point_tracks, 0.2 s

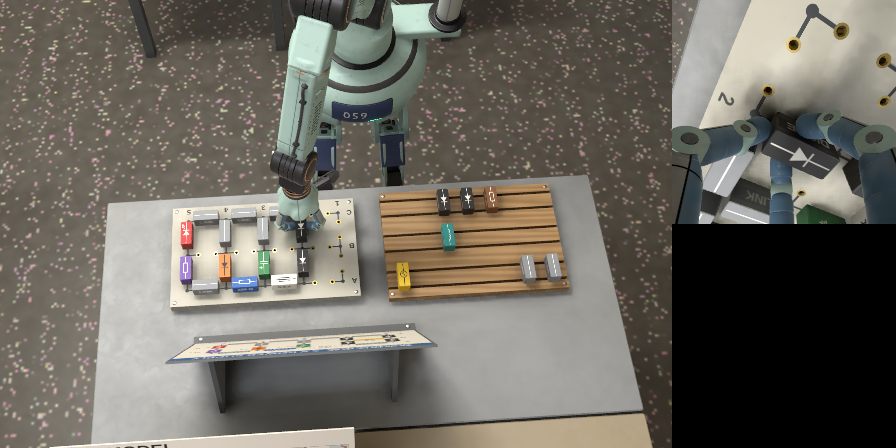R -78 -5 1871, 1 46 89, 6 89 -46, 24, tips 0 -20 145, 19 8 145, -18 8 145. Base. Camera 2478, -1 -46 -89
0: (296.8, 194.3, 1.764)
1: (299.2, 212.0, 1.881)
2: (300.0, 229.6, 1.861)
3: (0.000, -0.020, 0.145)
4: (0.019, 0.008, 0.145)
5: (-0.018, 0.008, 0.145)
base: (0.000, 0.000, 0.000)

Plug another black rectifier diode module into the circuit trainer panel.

0: (296.7, 193.6, 1.761)
1: (299.1, 210.2, 1.879)
2: (300.0, 230.1, 1.856)
3: (0.000, -0.023, 0.145)
4: (0.021, 0.009, 0.145)
5: (-0.020, 0.009, 0.145)
